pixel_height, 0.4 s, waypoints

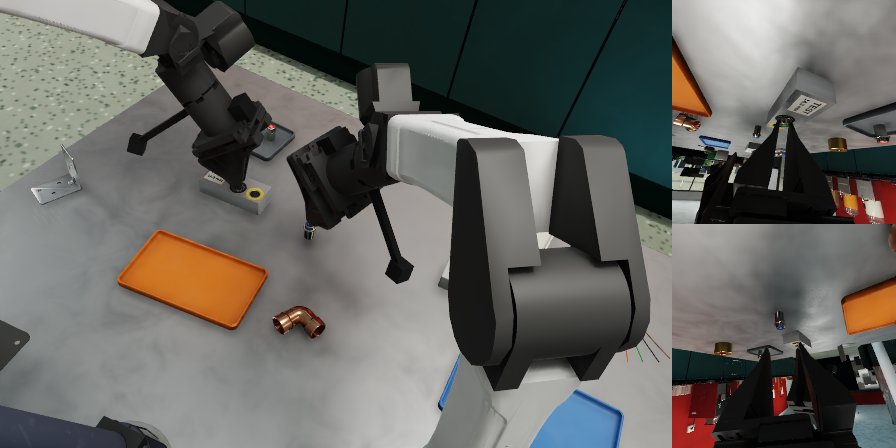R 44 553 526, -47 74 48, -69 3 -73, 38. L -83 584 612, 56 82 -11, 19 0 98, 13. Camera 624, 8 73 68, 99 -11 0

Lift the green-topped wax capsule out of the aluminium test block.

R323213072499502500500 L234168066499501501495
